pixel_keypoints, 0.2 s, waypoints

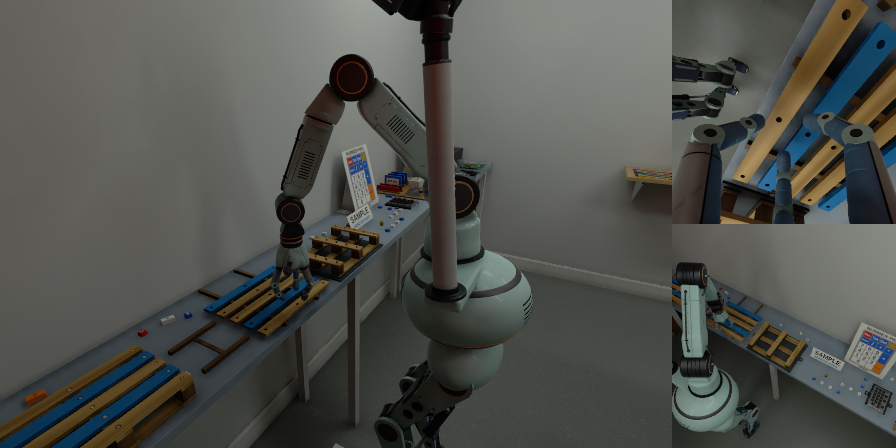R -117 192 1092, 1 93 37, -86 -18 48, 51, tips 0 -33 147, 29 17 147, -29 16 146. Base. Camera 1433, -2 -93 -37

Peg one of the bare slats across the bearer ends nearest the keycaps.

R456547503469610501447598505i500500500m500500500 B500500500
